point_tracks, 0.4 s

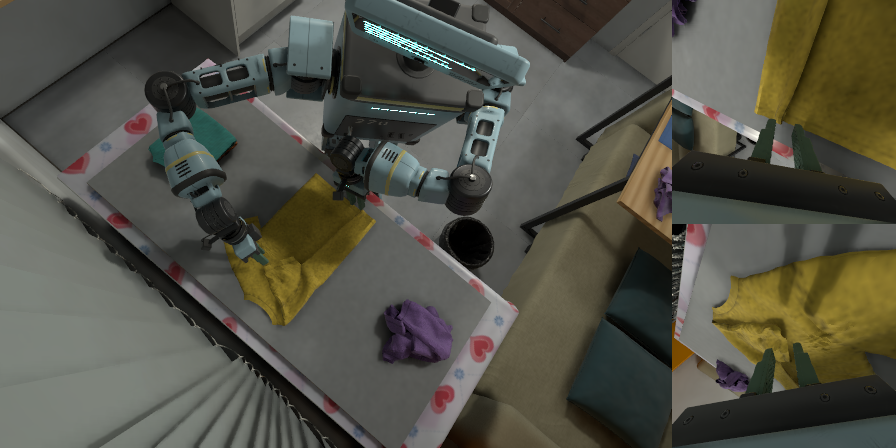R -208 90 1011, 35 52 78, -42 -65 63, 26. L 65 -64 1103, 17 56 81, -76 -45 48, 24. Base. Camera 1086, 16 -29 -95
0: (236.5, 233.7, 0.917)
1: (263.0, 261.2, 0.996)
2: (258.2, 249.5, 1.025)
10: (350.9, 175.6, 1.006)
11: (350.7, 199.0, 1.113)
12: (362.1, 205.0, 1.092)
base: (0.000, 0.000, 0.000)

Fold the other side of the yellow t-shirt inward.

0: (235.0, 227.7, 0.901)
1: (258.5, 254.8, 0.988)
2: (253.1, 242.3, 1.013)
10: (350.5, 172.3, 0.992)
11: (347.2, 194.1, 1.103)
12: (358.7, 201.0, 1.086)
